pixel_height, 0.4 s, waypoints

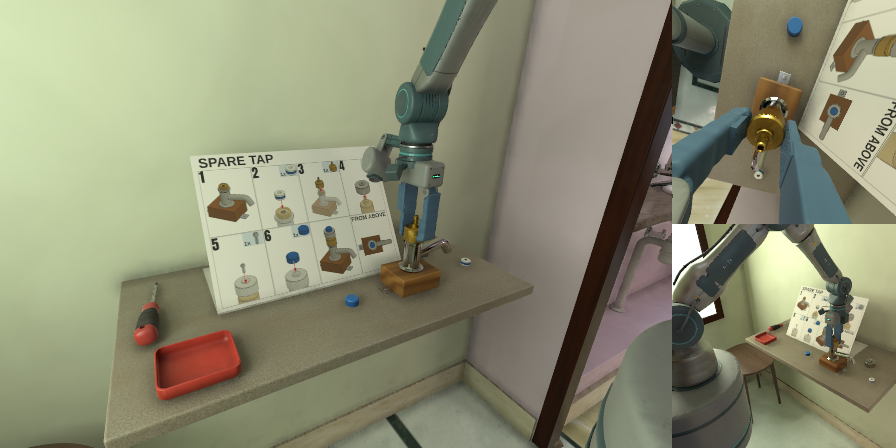R 157 261 664, 0 100 -1, -49 1 87, 41. Base. Camera 381, 1 36 93, 100 -2 0

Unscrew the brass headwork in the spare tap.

R404231120500405501490 B500500500
